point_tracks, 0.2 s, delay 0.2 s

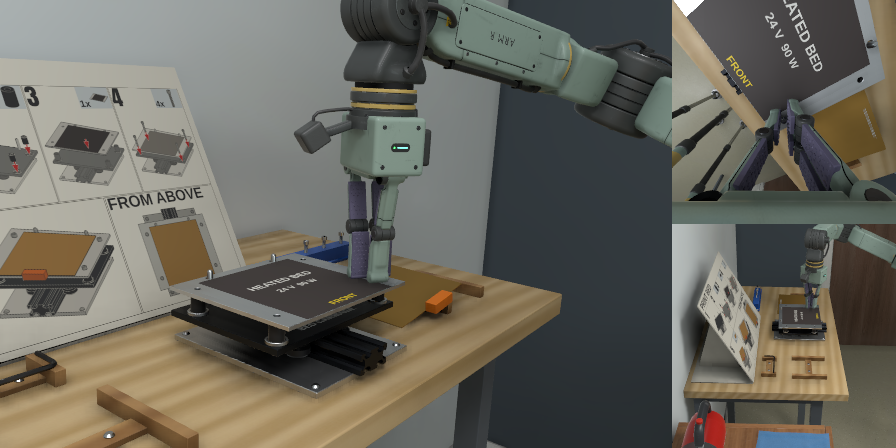R 38 39 664, -4 98 21, -37 -21 91, 7. Base. Camera 259, 5 -98 -21
0: (379.8, 142.5, 0.639)
1: (378.6, 265.8, 0.651)
2: (367.3, 258.5, 0.676)
base: (0.000, 0.000, 0.000)

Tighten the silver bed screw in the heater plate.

0: (378.8, 142.2, 0.641)
1: (371.2, 263.9, 0.657)
2: (372.5, 258.5, 0.677)
